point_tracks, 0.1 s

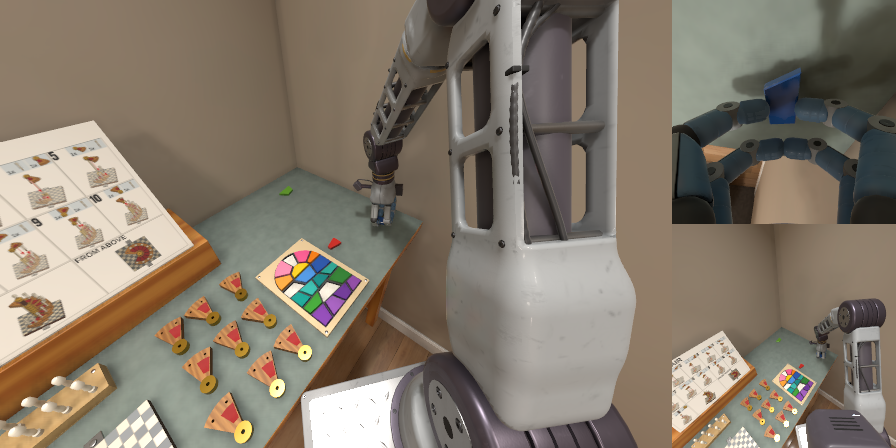R 155 -11 715, 16 75 64, 37 -65 67, 19, tips 18 -18 131, 18 17 131, -18 6 128, -18 -7 128. Base. Head -12 44. Camera 1322, 0 -72 -70
0: (382.7, 187.3, 0.638)
1: (382.3, 223.4, 0.702)
2: (385.1, 215.6, 0.728)
3: (0.018, -0.018, 0.131)
4: (0.018, 0.017, 0.131)
5: (-0.018, 0.006, 0.128)
6: (-0.018, -0.007, 0.128)
base: (0.000, 0.000, 0.000)
head: (-0.209, 0.769)

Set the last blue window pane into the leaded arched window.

0: (371.7, 192.7, 0.610)
1: (371.3, 229.1, 0.675)
2: (375.4, 224.6, 0.689)
3: (0.018, -0.012, 0.128)
4: (0.018, 0.007, 0.127)
5: (-0.018, 0.003, 0.127)
6: (-0.018, -0.005, 0.127)
head: (-0.207, 0.769)
